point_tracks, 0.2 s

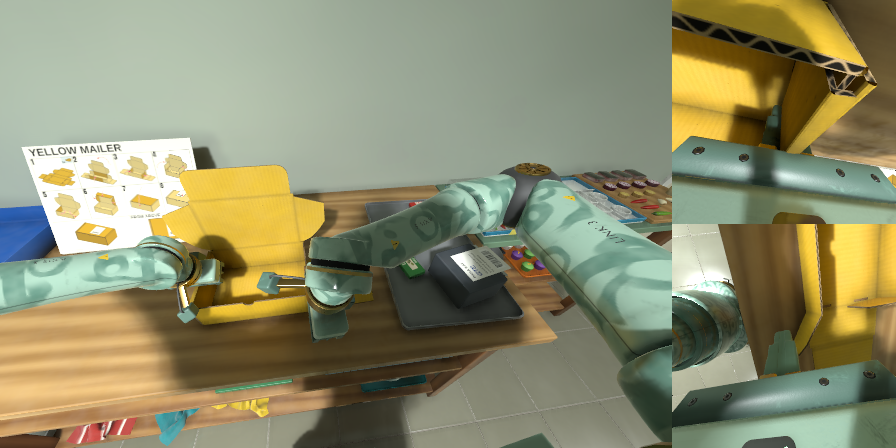R -39 177 424, -21 62 76, -19 -79 59, 0. L -314 145 572, -5 38 92, -99 10 -10, 9. Base. Head -13 42. Camera 515, 0 -74 -68
0: (325.9, 292.1, 0.334)
1: (315.0, 322.0, 0.419)
2: (313.6, 311.1, 0.430)
10: (185.7, 271.2, 0.461)
11: (206.2, 280.4, 0.570)
12: (218.0, 279.0, 0.573)
base: (0.000, 0.000, 0.000)
head: (-0.219, 0.742)

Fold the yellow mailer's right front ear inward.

0: (327.2, 295.1, 0.333)
1: (314.7, 325.1, 0.417)
2: (313.8, 314.0, 0.429)
10: (186.7, 272.3, 0.463)
11: (208.8, 280.7, 0.573)
12: (216.9, 279.7, 0.575)
